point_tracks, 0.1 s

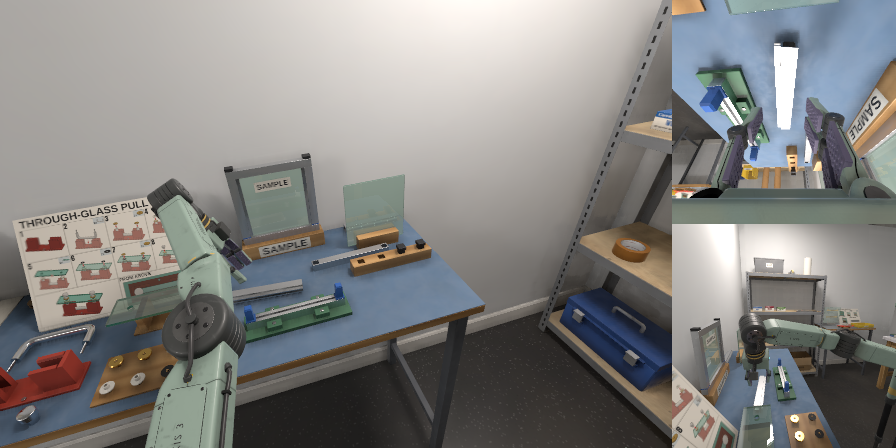R -251 119 821, 47 71 52, -18 -50 85, 55. Base. Camera 616, -8 -85 -52
0: (208.4, 236.7, 0.758)
1: (238.4, 277.4, 0.789)
2: (240.6, 259.7, 0.852)
base: (0.000, 0.000, 0.000)

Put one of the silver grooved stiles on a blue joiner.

0: (210.1, 239.2, 0.763)
1: (239.7, 279.5, 0.794)
2: (241.9, 261.8, 0.857)
